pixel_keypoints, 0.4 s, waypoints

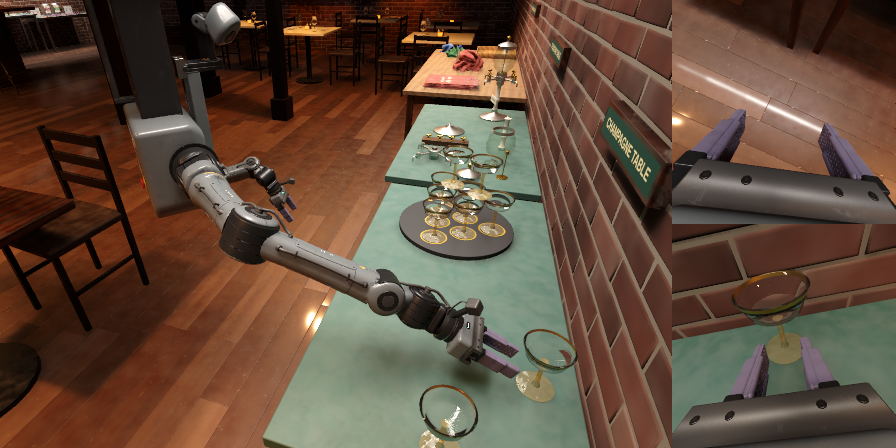R 344 269 791, 87 49 -7, -34 50 -80, 42. L -203 -50 1828, 50 74 45, -7 55 -83, 94. Base. Camera 1450, -1 -85 -53

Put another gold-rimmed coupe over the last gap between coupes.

R649681497702709497705747497 L440452500 B500500500
